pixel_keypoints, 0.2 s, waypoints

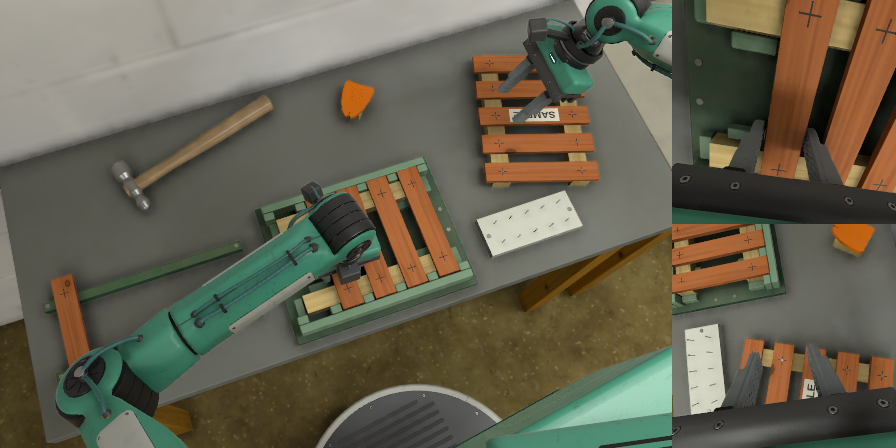R 289 -199 1039, -47 44 76, -32 -89 32, 48. L 8 76 1062, 0 35 94, 95 -30 12, 42. Base. Camera 1060, 0 -34 -94

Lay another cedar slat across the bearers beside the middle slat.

R731244500 L504532498523556499484576498 B500500500
